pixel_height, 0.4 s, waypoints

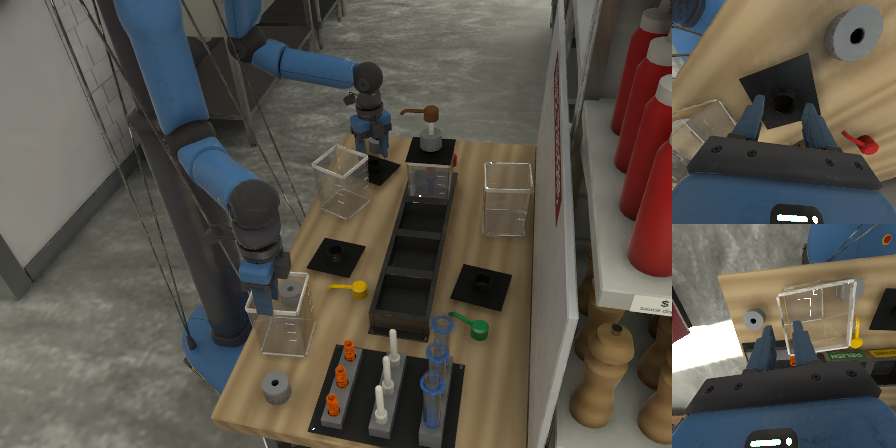R -199 754 688, -9 100 1, 18 0 98, 27. L 10 864 1279, 0 100 0, 91 0 41, 53. Base. Camera 920, -7 65 76, 99 10 0

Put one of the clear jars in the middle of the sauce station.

R272320112500499499500 L372155055500500500500 B500500500
